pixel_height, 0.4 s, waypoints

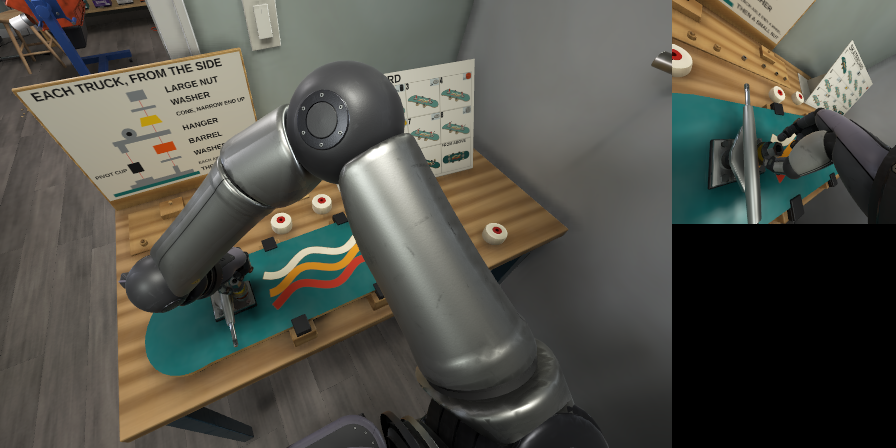R -188 508 265, 0 100 0, 36 0 93, 15, tips 13 20 105, 13 59 106, 5 36 62, -8 34 54. Base. Head -25 52. Camera 635, 0 79 62, 100 0 0

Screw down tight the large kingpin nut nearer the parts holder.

R233280127500389500500t500500500i500500500m500500501r500500501 B500500500
